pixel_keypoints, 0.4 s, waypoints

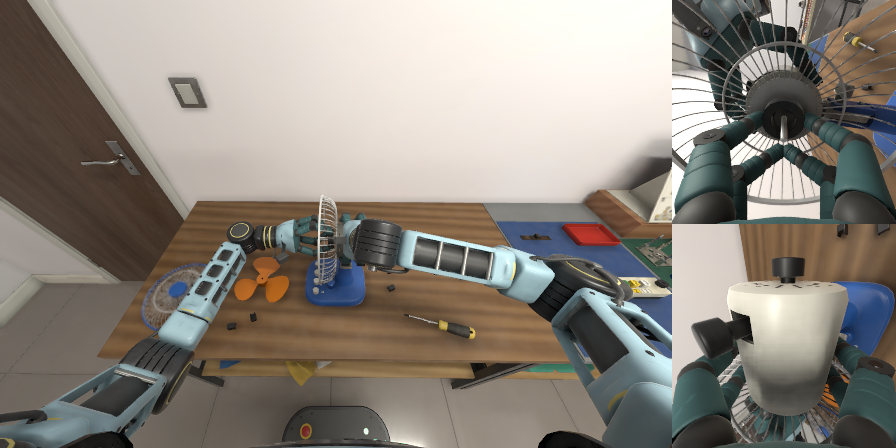R 35 37 573, -14 3 99, -1 100 -3, 81, tips 19 -46 131, 19 51 131, -19 51 131, -19 -47 132. L -20 29 594, 100 -4 6, -1 78 62, 34, tips 18 24 130, 19 -26 131, -19 -6 125, -19 5 125. Base. Head 0 47. Camera 681, 0 -68 -73

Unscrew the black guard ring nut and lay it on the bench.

R524523497513495497512546498t500538493i499439482m499437482r499559481 L446521501491535461491515544t500480494i499530488m500507496r500493496 B500500500
